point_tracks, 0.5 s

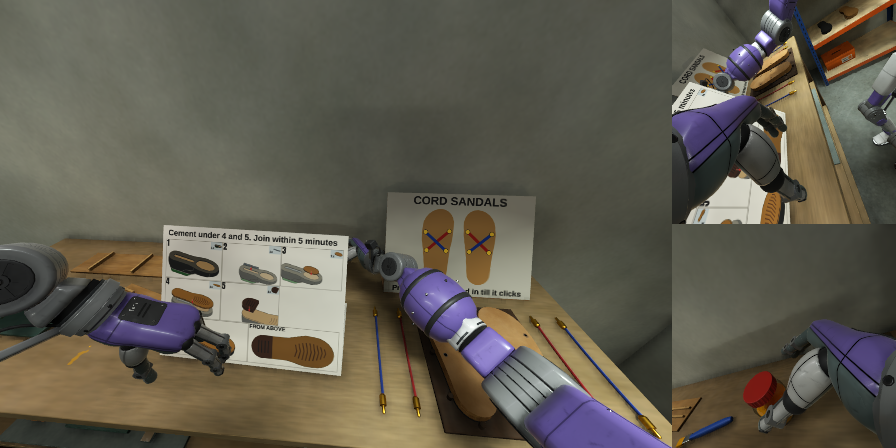R -15 95 680, -89 30 36, 17 -51 84, 91, tips 15 -8 124, 23 97 127, 6 101 125, -10 40 66. L -226 217 336, -1 85 53, -98 9 -17, 80, tips 15 1 125, 23 -94 126, 6 -94 125, -10 -40 66. Base. Camera 533, 0 -85 -52
0: (367.2, 243.8, 0.637)
1: (326.5, 266.5, 0.633)
2: (333.4, 243.4, 0.727)
3: (0.015, -0.008, 0.124)
4: (0.023, 0.097, 0.127)
5: (0.006, 0.101, 0.125)
6: (-0.010, 0.040, 0.066)
10: (149.9, 317.4, 0.273)
11: (146.7, 374.6, 0.328)
12: (219.8, 361.1, 0.344)
13: (0.015, 0.001, 0.125)
14: (0.023, -0.094, 0.126)
15: (0.006, -0.094, 0.125)
16: (-0.010, -0.040, 0.066)
base: (0.000, 0.000, 0.000)

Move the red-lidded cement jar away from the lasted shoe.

0: (394.9, 230.0, 0.562)
1: (348.8, 255.8, 0.557)
2: (353.2, 231.5, 0.651)
4: (0.024, 0.101, 0.125)
6: (-0.010, 0.040, 0.065)
10: (149.9, 317.2, 0.273)
11: (146.5, 374.5, 0.327)
12: (219.8, 361.0, 0.344)
14: (0.023, -0.095, 0.126)
